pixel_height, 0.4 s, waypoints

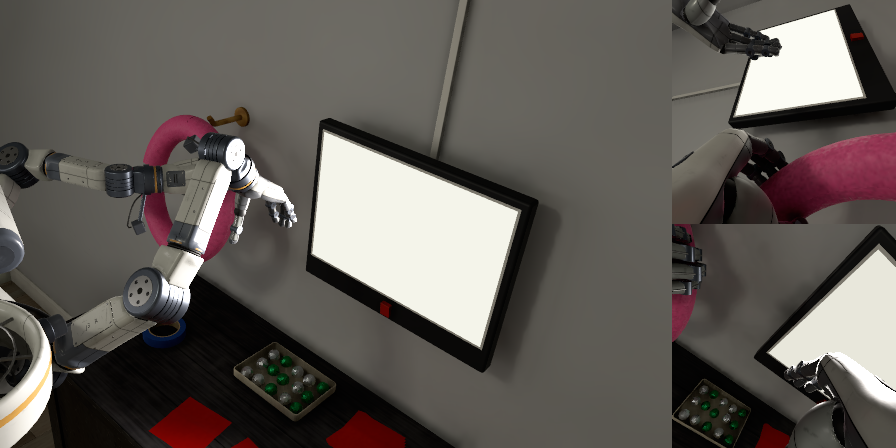R -93 616 1050, 0 100 0, 65 0 76, 96, tips 15 -12 123, 21 106 124, 4 106 125, -13 107 122, -28 104 102. L -195 638 1267, 62 30 73, -77 40 49, 46, tips 16 -17 124, 21 -79 126, 4 -78 125, -12 -77 121, -28 -75 109. Camera 1116, 5 49 87, 99 -10 0

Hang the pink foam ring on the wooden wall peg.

R256227500 L221152556525499478484t500481496i500511499m500506499r500501500l500500500
